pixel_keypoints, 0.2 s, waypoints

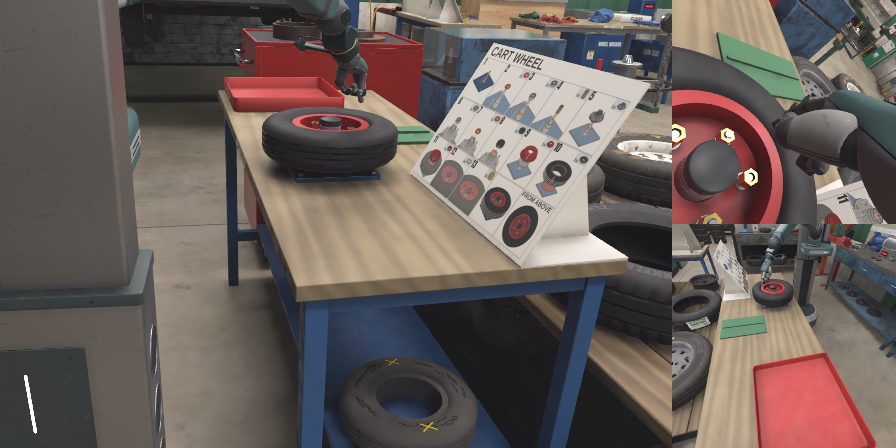R 37 -274 1447, 0 92 39, 53 -33 78, 0, tips 35 81 94, 29 114 119, 5 39 72. Base. Camera 1261, 5 -92 -39

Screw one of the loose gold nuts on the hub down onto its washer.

Rt498498500i500496502m500500494 B500500500
